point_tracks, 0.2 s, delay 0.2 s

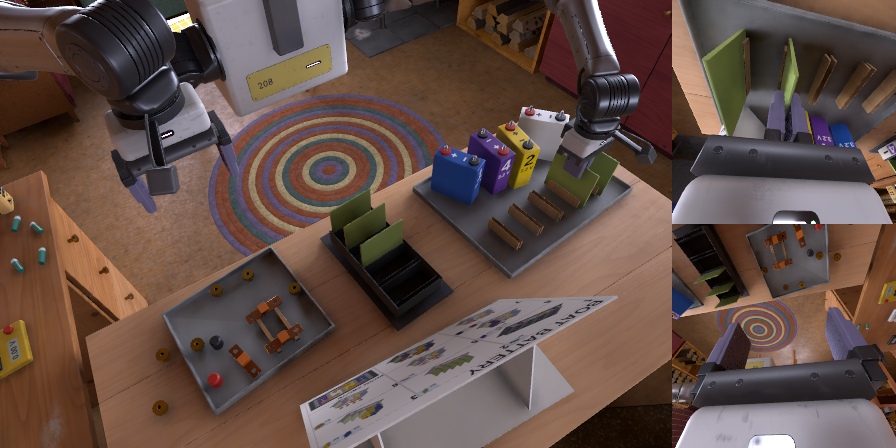R -178 -56 537, 10 60 79, -87 44 -23, 94. L 492 -117 918, 10 61 79, -83 49 -27, 4. Base. Camera 799, -10 -61 -79
0: (143.3, 93.2, 0.442)
1: (230.7, 157.4, 0.550)
2: (140.7, 196.5, 0.524)
10: (595.8, 120.1, 0.824)
11: (570.7, 168.9, 0.915)
12: (578.8, 163.5, 0.922)
base: (0.000, 0.000, 0.000)

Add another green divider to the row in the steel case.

0: (143.3, 93.2, 0.442)
1: (230.7, 157.4, 0.550)
2: (140.7, 196.6, 0.524)
10: (599.0, 111.8, 0.807)
11: (573.8, 161.9, 0.899)
12: (580.8, 157.4, 0.905)
